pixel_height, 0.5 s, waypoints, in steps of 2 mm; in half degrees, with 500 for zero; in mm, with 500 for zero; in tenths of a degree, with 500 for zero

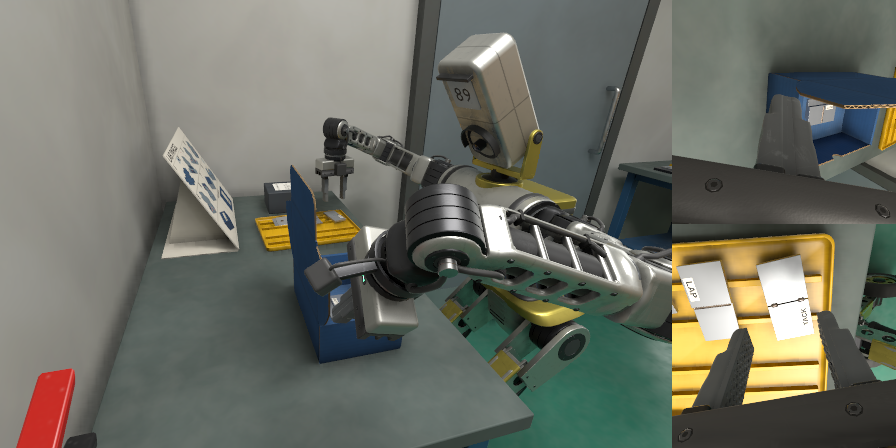R 4 385 1127, 0 100 0, 87 0 48, 50. L 16 291 395, -37 79 49, -10 -56 82, 0. Base. Camera 1269, 1 39 92, 100 -3 0

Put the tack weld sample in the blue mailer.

R333213412 L342312489 B500500500
